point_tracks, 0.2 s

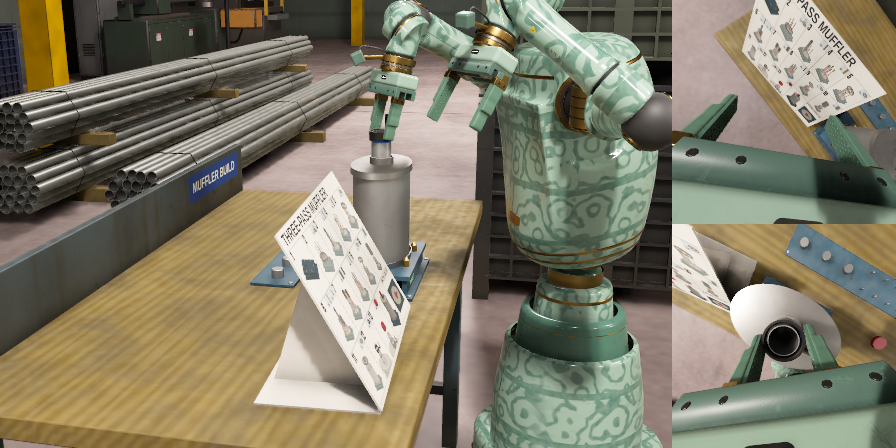R 92 -185 1701, -22 96 16, -45 -25 86, 48. L 194 -173 1372, -45 89 1, -45 -24 86, 110. Base. Camera 602, -1 -96 -28
0: (394.5, 72.0, 1.681)
1: (389.4, 133.7, 1.672)
2: (372.6, 128.5, 1.730)
10: (488.3, 50.5, 1.371)
11: (432.5, 111.4, 1.428)
12: (478.5, 121.9, 1.316)
base: (0.000, 0.000, 0.000)

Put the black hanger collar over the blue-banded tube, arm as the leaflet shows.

0: (394.5, 83.8, 1.688)
1: (388.9, 145.2, 1.680)
2: (373.3, 140.1, 1.734)
10: (488.2, 50.5, 1.371)
11: (432.4, 111.5, 1.428)
12: (478.4, 121.9, 1.316)
